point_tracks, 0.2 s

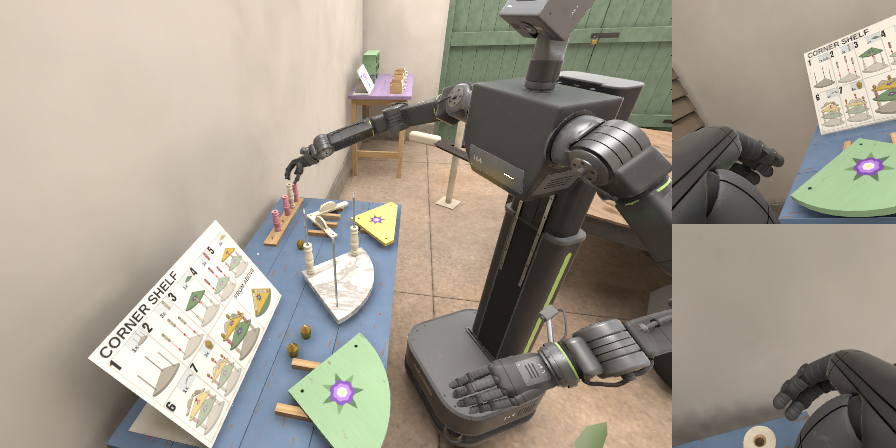R -182 -183 1351, -39 90 21, -61 -42 67, 41, tips 12 12 104, 20 66 105, 5 66 105, -8 34 55, -18 33 49. L 242 274 567, -41 61 68, 88 7 46, 81, tips 13 10 103, 18 -89 104, 3 -90 105, -11 -90 102, -24 -88 86. Base. Camera 729, -4 -83 -55
0: (301.3, 150.8, 1.326)
1: (294.5, 180.8, 1.330)
2: (286.7, 175.9, 1.371)
3: (0.012, 0.012, 0.104)
4: (0.020, 0.066, 0.105)
5: (0.005, 0.066, 0.105)
6: (-0.008, 0.034, 0.055)
7: (-0.018, 0.033, 0.049)
10: (532.3, 359.3, 0.485)
11: (494.8, 377.8, 0.590)
12: (454.7, 386.9, 0.543)
13: (0.013, 0.010, 0.103)
14: (0.018, -0.089, 0.104)
15: (0.003, -0.090, 0.105)
16: (-0.011, -0.090, 0.102)
17: (-0.024, -0.088, 0.086)
base: (0.000, 0.000, 0.000)

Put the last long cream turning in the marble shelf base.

0: (301.2, 151.5, 1.327)
1: (294.4, 181.6, 1.331)
2: (286.6, 176.6, 1.373)
7: (-0.018, 0.033, 0.050)
10: (532.4, 359.4, 0.485)
11: (494.8, 377.9, 0.590)
12: (454.8, 387.0, 0.543)
